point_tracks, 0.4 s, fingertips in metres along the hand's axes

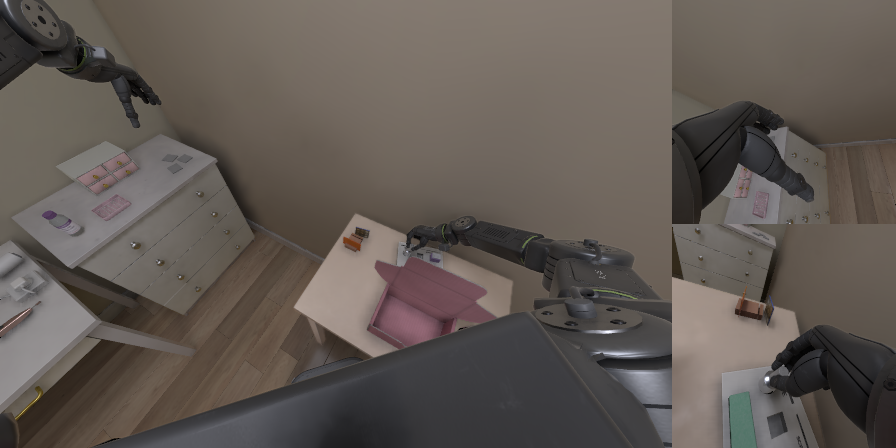R 274 81 816, -27 69 67, -60 -67 45, 6, tips 12 28 105, 20 45 105, 4 48 105, -8 36 47, -18 35 43. L -429 -255 506, 0 59 81, 4 81 -59, 81, tips 13 10 103, 18 -89 104, 3 -90 105, -11 -90 102, -24 -88 86. Base. Head -15 54. Camera 1560, 0 -59 -81
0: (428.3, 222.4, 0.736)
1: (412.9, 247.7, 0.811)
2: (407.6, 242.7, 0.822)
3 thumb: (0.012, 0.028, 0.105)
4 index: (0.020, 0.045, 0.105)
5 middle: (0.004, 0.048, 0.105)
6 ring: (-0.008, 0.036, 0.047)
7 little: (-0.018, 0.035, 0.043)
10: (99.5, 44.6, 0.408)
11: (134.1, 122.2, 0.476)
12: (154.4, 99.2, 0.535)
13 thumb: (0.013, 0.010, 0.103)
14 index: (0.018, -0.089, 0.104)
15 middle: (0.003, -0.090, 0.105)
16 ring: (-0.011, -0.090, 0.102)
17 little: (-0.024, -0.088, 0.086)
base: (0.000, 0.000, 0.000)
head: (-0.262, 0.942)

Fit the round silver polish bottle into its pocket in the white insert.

0: (428.2, 223.0, 0.735)
1: (411.9, 246.9, 0.814)
2: (407.8, 242.9, 0.823)
3 thumb: (0.012, 0.040, 0.101)
4 index: (0.019, 0.041, 0.104)
5 middle: (0.004, 0.039, 0.101)
6 ring: (-0.008, 0.035, 0.047)
7 little: (-0.018, 0.034, 0.044)
10: (99.6, 44.7, 0.409)
11: (134.2, 122.3, 0.476)
12: (154.5, 99.3, 0.535)
